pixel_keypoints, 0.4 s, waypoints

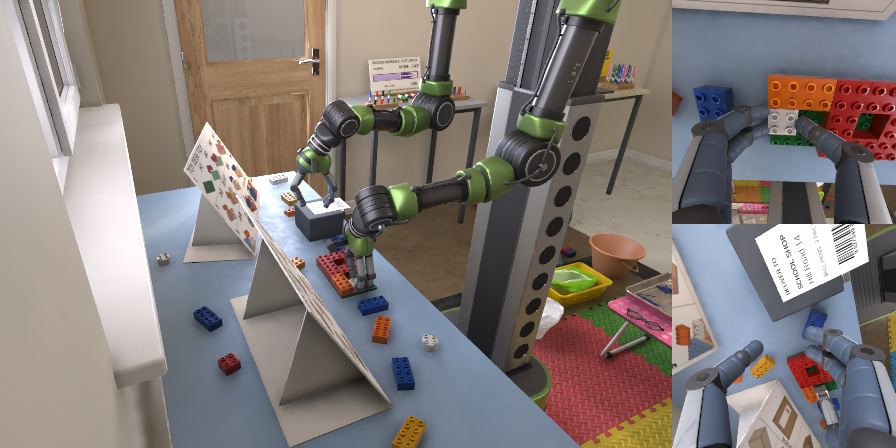R -58 -62 1226, -1 88 47, 100 -4 9, 46, tips 0 -32 145, 12 31 146, -12 31 147. L 51 135 1084, -2 89 46, -38 -43 82, 25, tips 0 20 143, 12 -23 146, -12 -22 145. Base. Camera 660, 1 -88 -47

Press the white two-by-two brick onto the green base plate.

R488384571477444568500443568t500501499i500499500m500500500 L522512495516569499525587493t500504501i500496500m500496500 B500500500
